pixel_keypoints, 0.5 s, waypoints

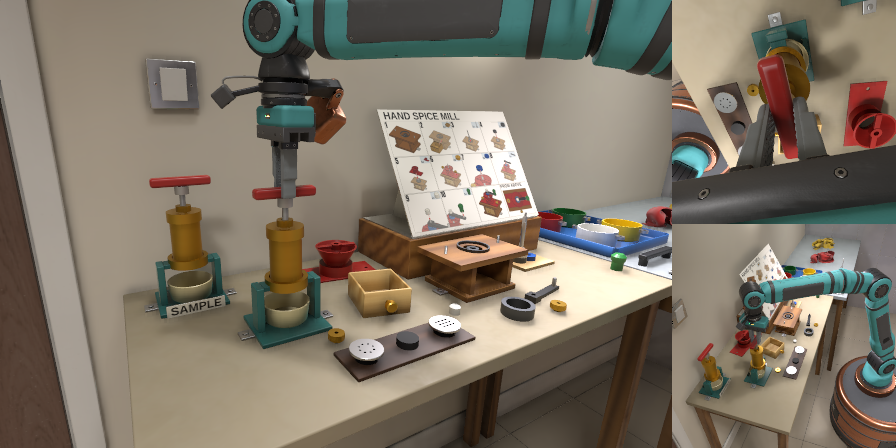R -78 -54 600, -2 96 27, -49 -25 84, 19. Camera 344, 1 -96 -27

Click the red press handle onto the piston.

R446338509450460521446457495
